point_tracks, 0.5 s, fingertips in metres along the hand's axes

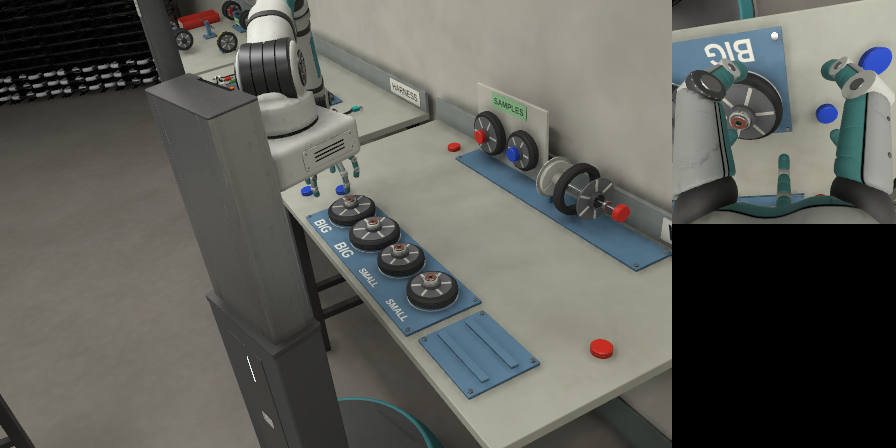R -12 -130 1838, 17 83 53, 59 -51 62, 133, tips 0 -74 147, 71 -23 147, 44 60 147, -44 61 147, -71 -23 147. Base. Camera 957, -17 -83 -53
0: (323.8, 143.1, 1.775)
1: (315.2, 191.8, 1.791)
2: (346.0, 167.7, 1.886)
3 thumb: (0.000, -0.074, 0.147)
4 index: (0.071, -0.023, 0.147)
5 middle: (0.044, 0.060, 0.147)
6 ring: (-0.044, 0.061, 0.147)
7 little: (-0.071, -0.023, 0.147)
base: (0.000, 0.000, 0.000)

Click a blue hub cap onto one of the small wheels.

0: (315.1, 139.7, 1.806)
1: (310.3, 184.9, 1.832)
2: (334.2, 166.6, 1.906)
3 thumb: (0.000, -0.062, 0.147)
4 index: (0.051, -0.017, 0.147)
5 middle: (0.031, 0.043, 0.147)
6 ring: (-0.031, 0.044, 0.147)
7 little: (-0.053, -0.017, 0.147)
